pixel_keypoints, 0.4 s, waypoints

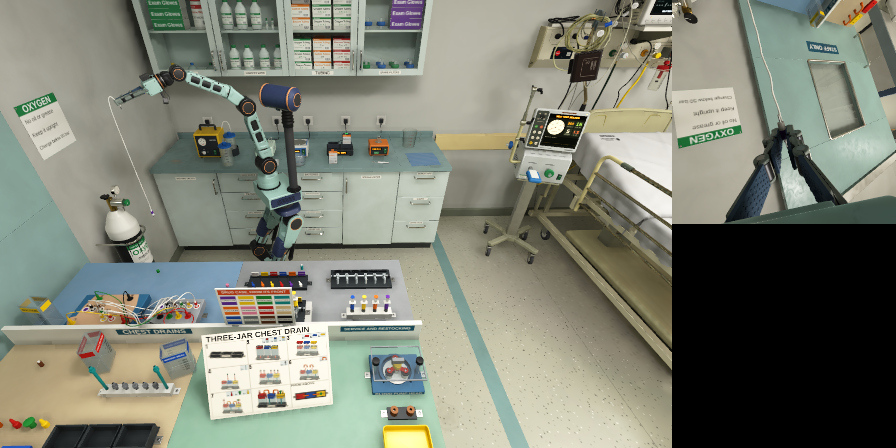R -961 -548 1463, -81 54 -22, 52 51 -69, 9. Base. Camera 2056, 0 -81 -59

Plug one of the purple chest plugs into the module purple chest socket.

R310297500284314496285315503 B528479503
